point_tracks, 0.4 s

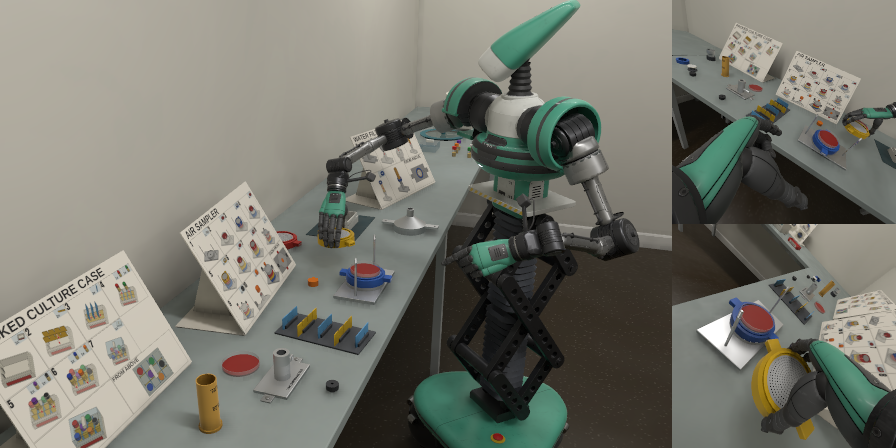R 9 40 1916, 1 94 35, -17 35 -92, 96, tips 15 -8 123, 21 112 120, 4 113 120, -13 109 120, -28 108 100. L 318 86 1552, -34 26 91, 91 -15 38, 68, tips 15 9 124, 15 -103 124, 6 -44 74, -10 -40 66, -21 -39 60. Base. Camera 828, -1 -93 -36
0: (337.4, 198.6, 1.874)
1: (340.9, 229.1, 1.969)
2: (334.5, 243.2, 1.863)
3: (0.015, -0.008, 0.123)
4: (0.021, 0.112, 0.120)
5: (0.004, 0.113, 0.120)
6: (-0.013, 0.109, 0.120)
7: (-0.028, 0.108, 0.100)
10: (491.0, 246.8, 1.443)
11: (478.4, 254.7, 1.568)
12: (448.8, 260.9, 1.535)
13: (0.015, 0.009, 0.124)
14: (0.015, -0.103, 0.124)
15: (0.006, -0.044, 0.074)
16: (-0.010, -0.040, 0.066)
17: (-0.021, -0.039, 0.060)
base: (0.000, 0.000, 0.000)

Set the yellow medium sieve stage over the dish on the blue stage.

0: (334.3, 201.4, 1.840)
1: (332.7, 232.9, 1.933)
2: (337.3, 246.5, 1.830)
3: (0.013, 0.018, 0.126)
4: (0.020, 0.099, 0.124)
5: (0.004, 0.107, 0.121)
6: (-0.011, 0.101, 0.122)
10: (491.2, 246.9, 1.443)
11: (478.7, 254.7, 1.568)
12: (448.9, 261.0, 1.535)
13: (0.014, 0.010, 0.124)
14: (0.015, -0.104, 0.124)
16: (-0.010, -0.040, 0.065)
